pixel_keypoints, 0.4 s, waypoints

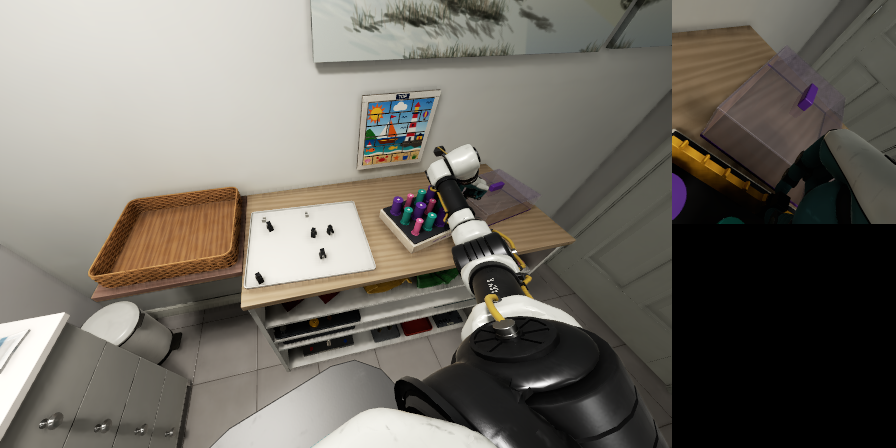R 436 -83 828, 1 68 73, 90 -33 29, 4, tips 16 34 124, 16 62 125, 6 45 63, -10 43 56, -22 42 51. Base. Head -29 46. Camera 640, 0 -69 -73

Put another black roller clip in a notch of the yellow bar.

R637420500619466498626461502t500495500i499503500m500499506r500499503l500499503
